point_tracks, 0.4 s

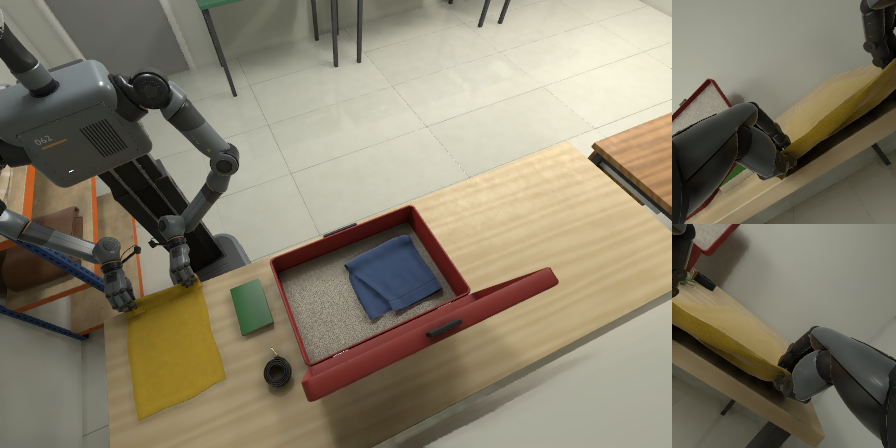R -722 287 1188, 26 87 42, 31 34 -89, 3, tips 17 38 122, 24 57 124, 6 58 125, -13 52 121. L -546 215 1230, 26 87 42, -31 -34 89, 3, tips 18 -33 124, 24 -53 125, 6 -52 125, -13 -48 121. Base. Camera 1172, -4 -53 -85
0: (113.5, 276.6, 1.138)
1: (132.4, 302.0, 1.198)
2: (130.8, 305.6, 1.178)
3: (0.017, 0.038, 0.122)
4: (0.024, 0.057, 0.124)
5: (0.006, 0.058, 0.125)
6: (-0.013, 0.052, 0.121)
10: (171.1, 254.3, 1.180)
11: (186.7, 279.8, 1.241)
12: (186.2, 282.9, 1.220)
13: (0.018, -0.033, 0.124)
14: (0.024, -0.053, 0.125)
15: (0.006, -0.052, 0.125)
16: (-0.013, -0.048, 0.121)
base: (0.000, 0.000, 0.000)

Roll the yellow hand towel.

0: (110.8, 281.2, 1.108)
1: (131.1, 302.8, 1.186)
2: (130.3, 306.7, 1.170)
3: (0.021, 0.067, 0.108)
4: (0.023, 0.039, 0.116)
5: (0.006, 0.049, 0.120)
10: (169.8, 258.6, 1.149)
11: (186.0, 280.6, 1.228)
12: (186.0, 284.2, 1.212)
13: (0.022, -0.070, 0.107)
14: (0.022, -0.029, 0.115)
15: (0.006, -0.041, 0.119)
16: (-0.012, -0.047, 0.121)
